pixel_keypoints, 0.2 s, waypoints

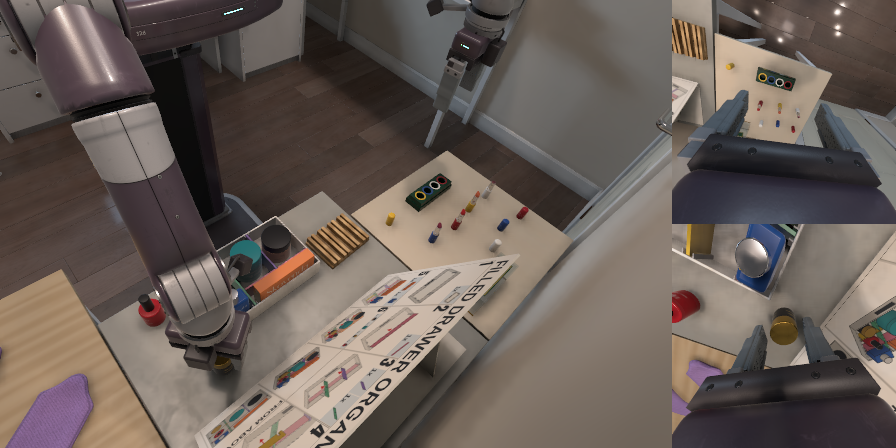R -176 197 577, -12 60 79, 98 19 0, 51. L 229 -252 732, -11 60 79, 64 -56 52, 94. Base. Camera 645, 12 -60 -79

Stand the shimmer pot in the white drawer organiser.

R372646501374690500394696501 L643210500631287500603321500 B500501500
